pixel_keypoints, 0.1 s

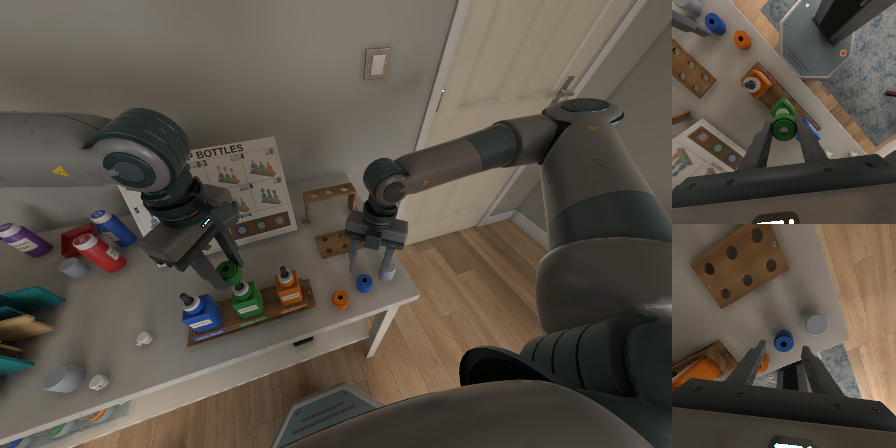R 81 120 582, -5 77 64, 96 22 -19, 66. L -210 95 436, -1 67 74, -29 71 -65, 42. Base. Camera 1383, 1 -67 -74

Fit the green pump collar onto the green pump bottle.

R537517500 L370517535386592534403557523 B500500500
